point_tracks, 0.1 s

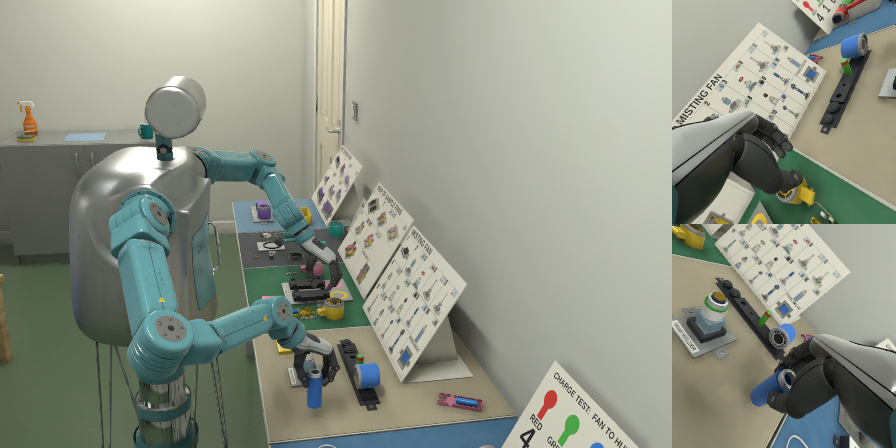R -49 353 1468, -2 94 33, 91 -12 39, 25, tips 15 27 124, 24 68 125, 6 67 125. L -39 172 1860, -2 94 34, -97 -10 23, 30, tips 15 -24 125, 23 -69 125, 7 -69 125. Base. Camera 920, 2 -94 -34
0: (313.9, 332.1, 1.429)
1: (304.1, 381.6, 1.459)
2: (322.6, 377.4, 1.477)
3: (0.015, 0.027, 0.124)
4: (0.024, 0.068, 0.125)
5: (0.006, 0.067, 0.125)
10: (321.8, 244.3, 1.819)
11: (312.8, 282.3, 1.866)
12: (329.7, 284.5, 1.854)
13: (0.015, -0.024, 0.125)
14: (0.023, -0.069, 0.125)
15: (0.007, -0.069, 0.125)
base: (0.000, 0.000, 0.000)

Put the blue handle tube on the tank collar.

0: (312.8, 310.4, 1.446)
1: (306.6, 359.4, 1.478)
2: (318.0, 356.1, 1.492)
3: (0.018, 0.059, 0.111)
4: (0.021, 0.049, 0.119)
5: (0.006, 0.051, 0.118)
10: (321.8, 244.3, 1.819)
11: (312.7, 282.3, 1.866)
12: (329.8, 284.5, 1.854)
13: (0.016, -0.024, 0.125)
15: (0.007, -0.070, 0.125)
